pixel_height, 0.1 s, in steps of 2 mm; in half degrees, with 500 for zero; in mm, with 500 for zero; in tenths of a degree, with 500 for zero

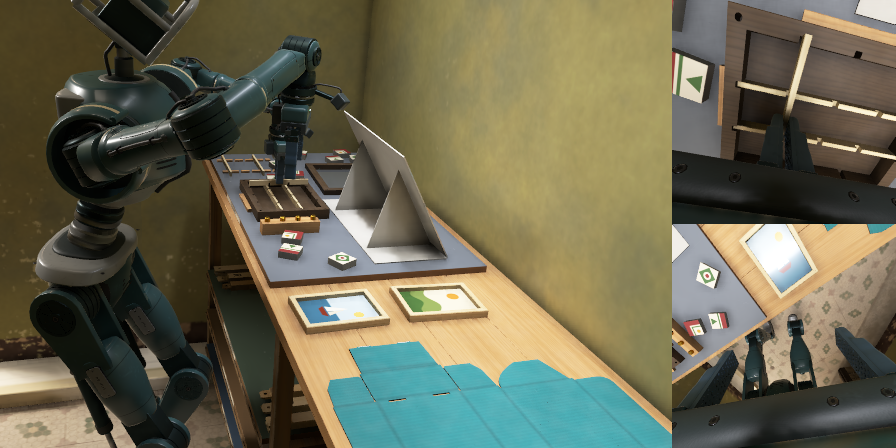R -48 414 1291, 0 100 0, -5 0 -100, 110. L -109 659 1892, 0 100 1, 30 1 -95, 5. Base. Camera 1590, 3 38 92, 100 -8 0

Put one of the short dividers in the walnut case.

R293162588 L278180463500500500495 B500500500
